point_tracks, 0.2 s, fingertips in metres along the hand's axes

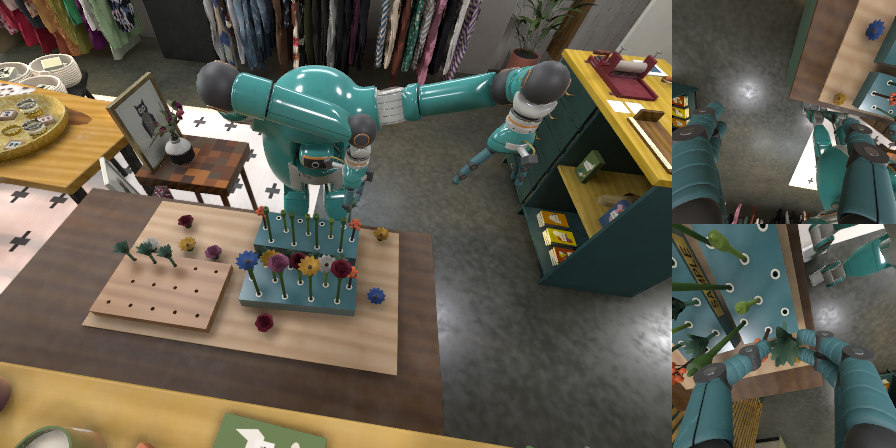R 43 -61 864, -5 61 79, 33 -73 59, 28, tips 0 -23 145, 12 22 146, -12 22 146. L 363 -108 738, -5 61 79, -100 3 -8, 126, tips 0 75 145, 12 -74 147, -12 -74 147. Base. Camera 823, 5 -61 -79
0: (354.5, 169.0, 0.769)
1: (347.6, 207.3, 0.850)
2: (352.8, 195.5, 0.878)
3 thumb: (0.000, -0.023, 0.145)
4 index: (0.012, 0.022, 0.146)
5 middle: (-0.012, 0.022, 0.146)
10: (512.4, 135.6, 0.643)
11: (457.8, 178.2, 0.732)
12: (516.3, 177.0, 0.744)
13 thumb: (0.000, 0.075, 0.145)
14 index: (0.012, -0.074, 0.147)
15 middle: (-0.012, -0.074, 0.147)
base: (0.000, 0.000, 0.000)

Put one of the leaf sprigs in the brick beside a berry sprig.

0: (352.2, 170.9, 0.776)
1: (345.9, 206.5, 0.861)
2: (349.5, 198.4, 0.881)
3 thumb: (0.000, -0.017, 0.143)
4 index: (0.012, 0.017, 0.144)
5 middle: (-0.012, 0.017, 0.144)
10: (512.3, 135.7, 0.643)
11: (457.7, 178.2, 0.732)
12: (516.2, 177.0, 0.744)
